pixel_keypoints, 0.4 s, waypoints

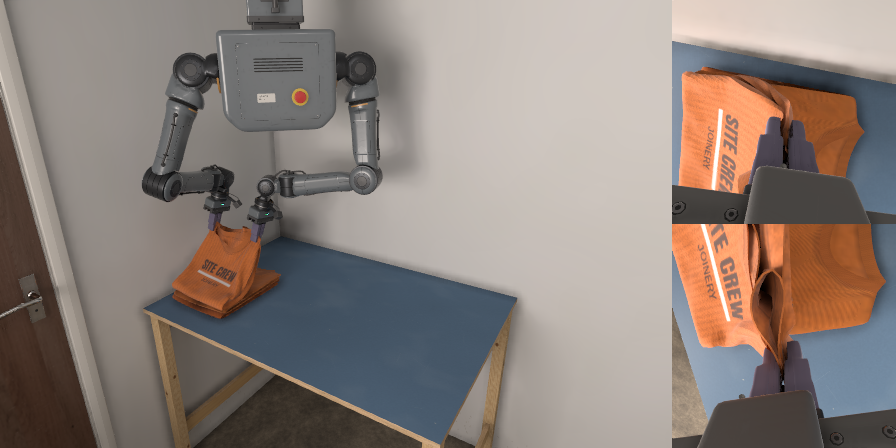R -299 52 1682, -27 91 33, 53 -15 84, 8. L -488 11 1794, -27 90 33, 53 -15 83, 8. Base. Camera 892, -1 -93 -37

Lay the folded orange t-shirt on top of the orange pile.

R432481523423526520426525515 L390467522384509513381509519 B500500500
